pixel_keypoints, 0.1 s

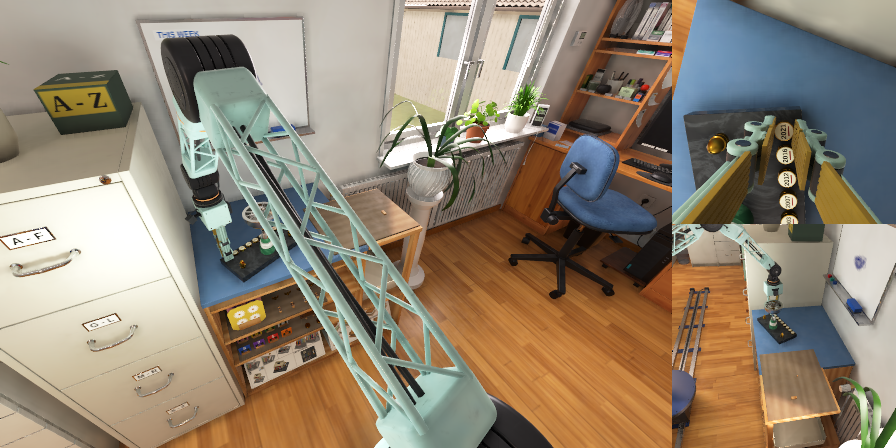R -420 110 1087, 1 79 61, -63 -48 62, 22. Base. Camera 817, 0 -79 -62

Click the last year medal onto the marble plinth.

R383507503392546507389540500 B500500500
